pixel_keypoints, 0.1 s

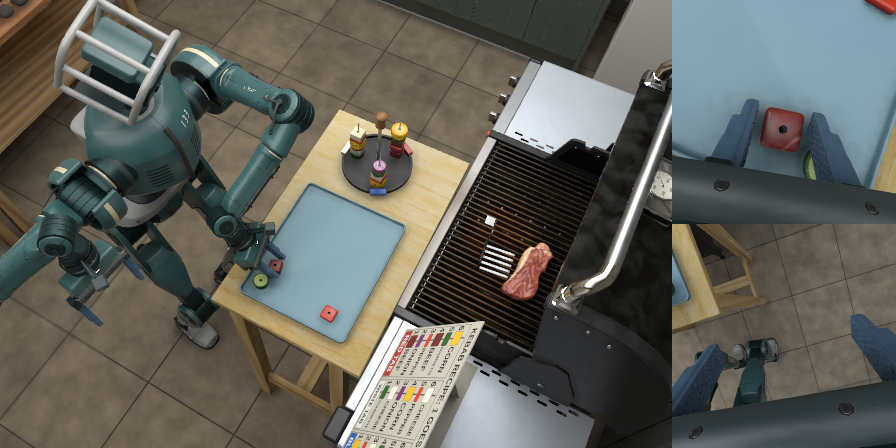R -443 148 1257, 24 61 75, -56 72 -41, 110. L -150 104 1571, 55 53 64, -26 84 -47, 44. Base. Camera 1453, 0 -49 -87

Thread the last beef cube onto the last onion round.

R250557500 L410524500437574501444546499
